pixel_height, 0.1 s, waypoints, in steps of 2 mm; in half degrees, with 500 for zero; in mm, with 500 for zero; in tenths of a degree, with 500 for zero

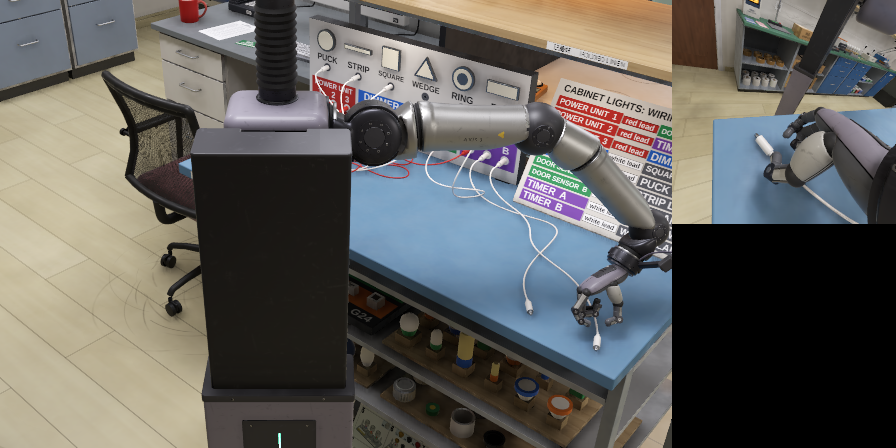R 483 918 1150, 2 89 -46, -100 0 -5, 15, tips 14 21 91, 14 59 92, 5 37 62, -8 34 55. Base. Camera 1796, 1 52 85, 100 -1 0

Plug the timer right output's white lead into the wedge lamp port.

R597332435501491500501t500499500i500501500m501499499r500500499 B500500500
